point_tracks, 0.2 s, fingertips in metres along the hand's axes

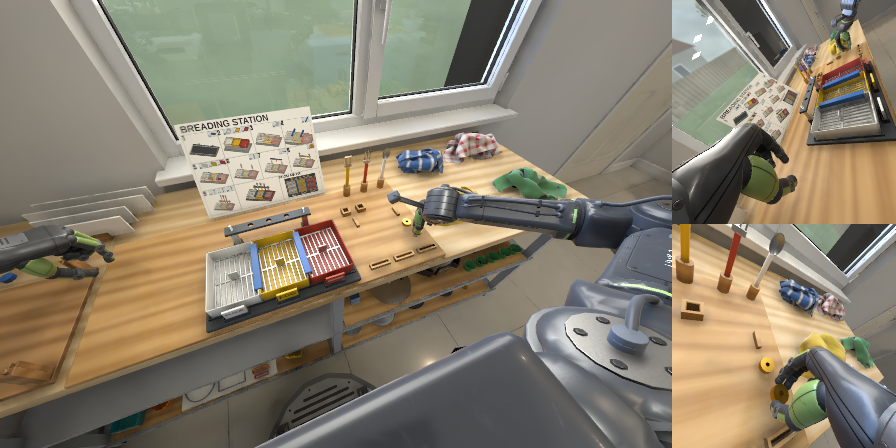R 248 13 682, 0 66 75, 39 -69 61, 22, tips 15 28 124, 24 64 125, 6 66 125, -9 40 62, -21 39 56. L -476 82 449, 14 49 86, -55 76 -34, 9, tips 15 -30 125, 16 -64 125, 6 -43 74, -10 -40 66, -21 -39 60. Base. Camera 1371, 0 -66 -75
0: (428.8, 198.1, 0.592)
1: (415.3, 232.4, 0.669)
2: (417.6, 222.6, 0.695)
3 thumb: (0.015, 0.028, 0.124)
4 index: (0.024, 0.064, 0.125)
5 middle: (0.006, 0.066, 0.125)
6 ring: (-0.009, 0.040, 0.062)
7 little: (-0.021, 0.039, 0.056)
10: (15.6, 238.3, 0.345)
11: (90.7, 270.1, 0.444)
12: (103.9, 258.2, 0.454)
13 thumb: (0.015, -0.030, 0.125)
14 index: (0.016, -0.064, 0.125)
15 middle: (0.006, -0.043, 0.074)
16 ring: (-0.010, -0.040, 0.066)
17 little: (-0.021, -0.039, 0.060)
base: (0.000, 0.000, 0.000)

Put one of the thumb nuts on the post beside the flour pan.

0: (426.9, 185.9, 0.559)
1: (413.9, 221.6, 0.641)
2: (414.6, 215.1, 0.658)
3 thumb: (0.016, 0.039, 0.121)
4 index: (0.023, 0.059, 0.123)
5 middle: (0.006, 0.058, 0.122)
6 ring: (-0.010, 0.040, 0.059)
7 little: (-0.021, 0.040, 0.054)
10: (15.2, 238.4, 0.345)
11: (90.5, 270.1, 0.443)
12: (103.7, 258.3, 0.453)
15 middle: (0.006, -0.044, 0.074)
